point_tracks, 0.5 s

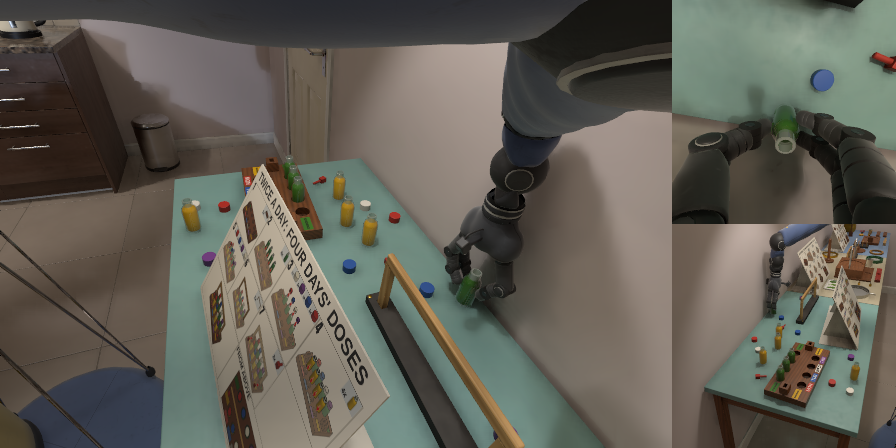R 273 117 655, 1 76 65, -45 -58 68, 30, tips 0 -27 177, 15 25 178, -15 25 178. Camera 543, 6 -78 -62
0: (489.1, 237.7, 0.577)
1: (480.9, 290.3, 0.638)
2: (462.7, 272.9, 0.672)
3: (0.000, -0.027, 0.177)
4: (0.015, 0.025, 0.178)
5: (-0.015, 0.025, 0.178)

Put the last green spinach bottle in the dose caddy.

0: (482.0, 224.5, 0.571)
1: (470.7, 275.3, 0.639)
2: (459.5, 265.0, 0.660)
3: (0.000, -0.006, 0.169)
4: (0.015, 0.010, 0.173)
5: (-0.015, 0.009, 0.173)
